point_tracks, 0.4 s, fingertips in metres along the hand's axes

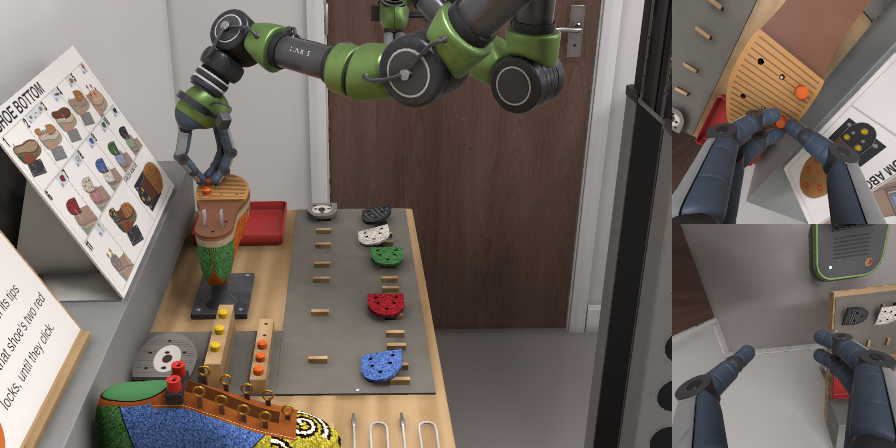R 118 -318 1829, 1 91 41, -3 41 -91, 65, tips 0 -41 146, 12 40 146, -12 40 146. L -219 -82 1494, -1 92 40, -87 19 -46, 2, tips 0 9 145, 12 -12 147, -12 -7 146. Base. Camera 710, -1 -91 -41
0: (393.0, 10.3, 1.780)
1: (391.6, 63.9, 1.868)
2: (392.9, 74.4, 1.791)
3 thumb: (0.000, -0.041, 0.146)
4 index: (0.012, 0.040, 0.146)
5 middle: (-0.012, 0.040, 0.146)
10: (201.1, 105.3, 1.446)
11: (198.7, 175.4, 1.489)
12: (210.9, 173.3, 1.499)
13 thumb: (0.000, 0.009, 0.145)
14 index: (0.012, -0.012, 0.147)
15 middle: (-0.012, -0.007, 0.146)
base: (0.000, 0.000, 0.000)

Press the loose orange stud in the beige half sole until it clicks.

0: (393.1, 10.3, 1.779)
1: (391.7, 63.9, 1.867)
2: (393.0, 74.3, 1.791)
5 middle: (-0.012, 0.041, 0.146)
10: (201.2, 104.9, 1.446)
11: (198.1, 175.2, 1.488)
12: (211.7, 172.7, 1.499)
13 thumb: (0.000, 0.011, 0.145)
14 index: (0.012, -0.014, 0.147)
15 middle: (-0.012, -0.009, 0.146)
